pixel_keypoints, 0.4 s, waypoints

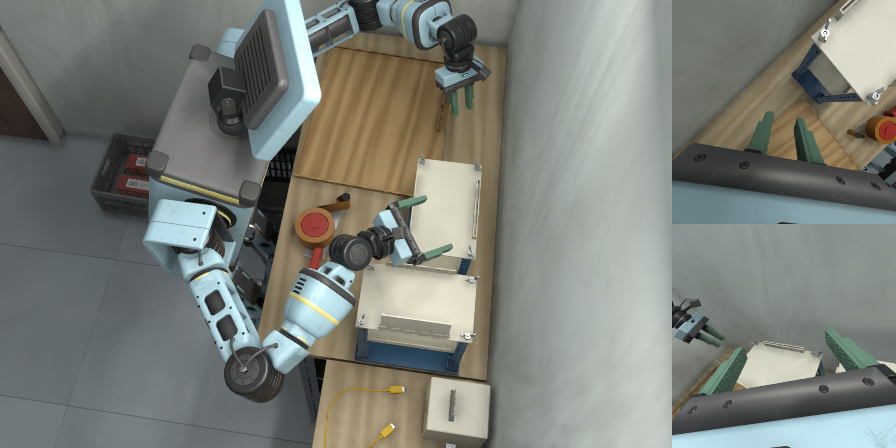R 209 0 1539, 87 -27 42, 41 86 -30, 110. L 317 -295 1802, 18 71 68, -90 40 -18, 30. Base. Camera 1778, -2 -46 -89

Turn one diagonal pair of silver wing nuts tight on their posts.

R556526496570475520611531511 L612262484606331484620316490 B501501500
